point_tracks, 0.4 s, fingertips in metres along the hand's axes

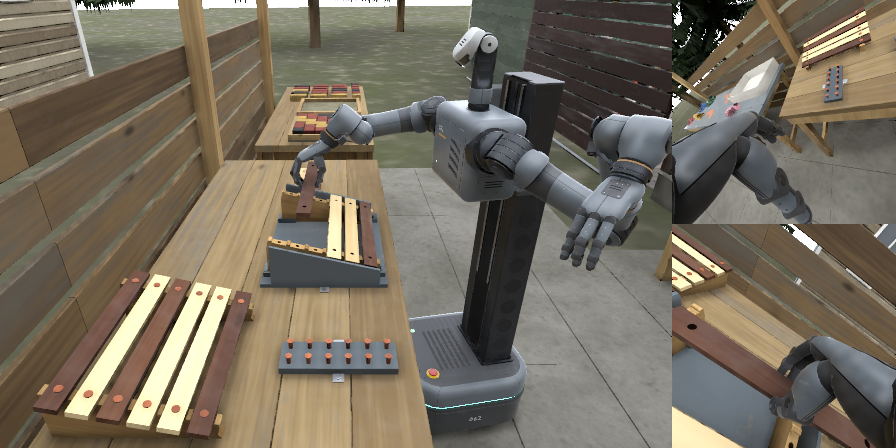R -82 -125 1371, -2 92 40, -100 -2 1, 33, tips 17 24 123, 26 73 124, 6 73 124, -15 73 121. L 478 41 849, 1 88 47, 77 -31 55, 96, tips 17 13 122, 29 -106 123, 6 -107 125, -18 -107 121. Base. Camera 702, -1 -88 -47
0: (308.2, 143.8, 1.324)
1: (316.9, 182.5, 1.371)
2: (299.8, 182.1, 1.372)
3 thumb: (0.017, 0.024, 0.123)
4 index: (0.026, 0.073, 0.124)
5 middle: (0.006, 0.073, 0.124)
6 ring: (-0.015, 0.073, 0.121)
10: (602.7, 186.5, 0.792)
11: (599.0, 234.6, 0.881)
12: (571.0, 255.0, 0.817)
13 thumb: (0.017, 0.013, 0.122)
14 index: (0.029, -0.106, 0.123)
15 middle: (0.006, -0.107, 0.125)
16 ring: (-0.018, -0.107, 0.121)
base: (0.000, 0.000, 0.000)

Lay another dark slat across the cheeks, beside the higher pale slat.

0: (319.6, 161.7, 1.273)
1: (325.8, 201.3, 1.319)
2: (312.9, 201.0, 1.319)
3 thumb: (0.019, 0.044, 0.118)
4 index: (0.025, 0.060, 0.121)
5 middle: (0.006, 0.068, 0.123)
6 ring: (-0.015, 0.071, 0.120)
10: (602.7, 186.4, 0.792)
11: (599.0, 234.5, 0.881)
12: (571.0, 254.9, 0.817)
